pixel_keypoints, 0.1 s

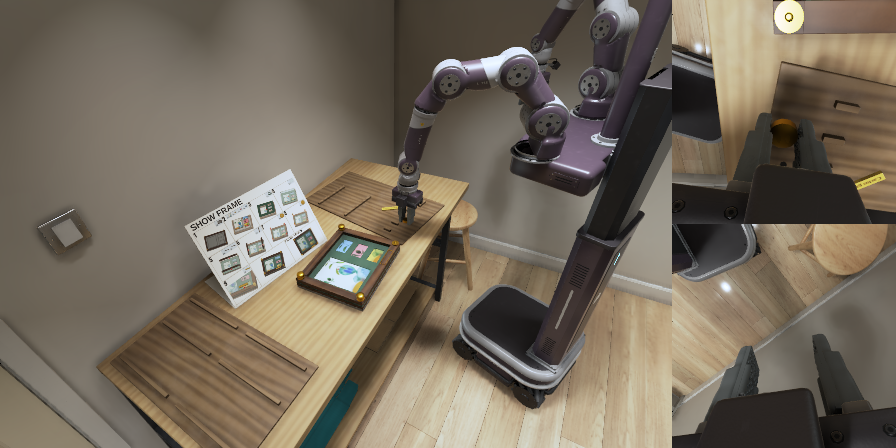R 775 -486 1448, 9 79 60, -48 -50 72, 50. L 251 -18 1285, 8 80 60, -75 -34 56, 23. Base. Camera 870, -9 -80 -60

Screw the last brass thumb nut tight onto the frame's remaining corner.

R697272500698322500683316500 L569452492564493488572495498 B500500500
